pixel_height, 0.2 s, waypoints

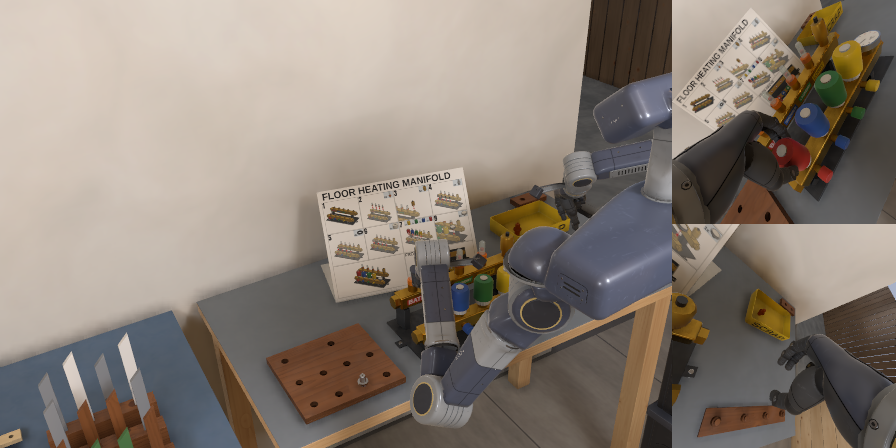R 543 950 1565, 27 96 1, -7 1 100, 40, tips 15 19 124, 24 74 125, 6 74 125, -10 40 66, -21 39 60. L 165 1010 1334, 0 100 2, -5 2 -100, 38, tips 16 -20 124, 24 -74 125, 7 -73 125, -10 -43 56, -22 -42 51. Base. Camera 1129, -3 51 86, 100 7 0

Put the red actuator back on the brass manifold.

R570219179500500500500t500500500i501501500m499500500r500500500l500500500 L434300117498500500485t504462486i497521495m499519494r500500500l501501501 B500500500
